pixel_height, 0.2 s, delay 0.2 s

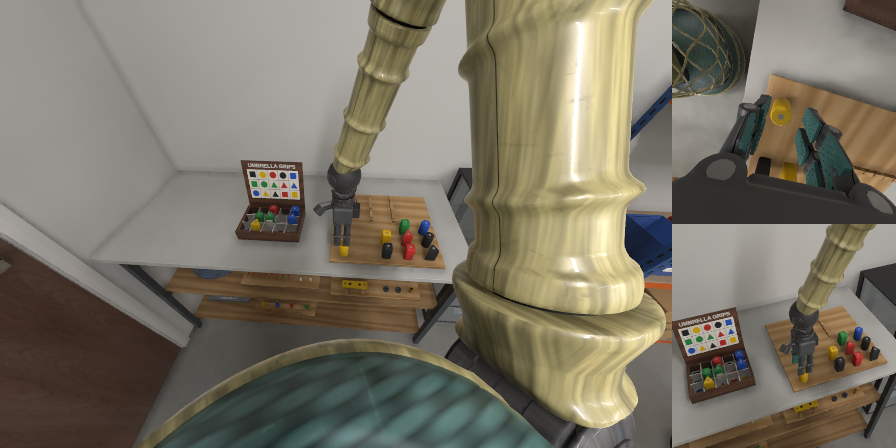R 20 553 487, 0 100 0, 7 0 100, 44. Base. Head -24 46. Camera 660, 0 72 70, 100 0 0

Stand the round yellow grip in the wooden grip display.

R343236099500500499500 B500500500
